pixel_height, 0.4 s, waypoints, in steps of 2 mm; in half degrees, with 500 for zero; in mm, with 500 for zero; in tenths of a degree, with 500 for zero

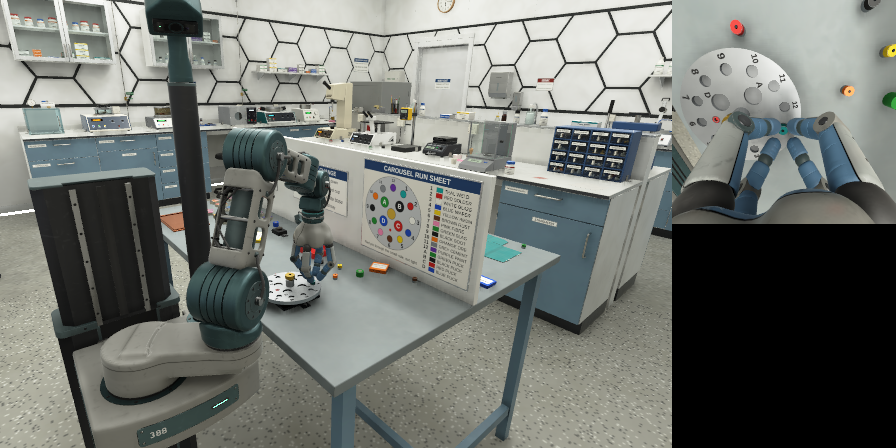R -56 494 989, 0 100 0, 96 0 -28, 19, tips 0 -19 157, 19 0 157, 0 19 157, -20 0 157. Base. Camera 1407, 1 33 94, 100 -2 0

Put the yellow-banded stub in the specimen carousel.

R326254471500500500502t500499500i501500500m500501500r500500500
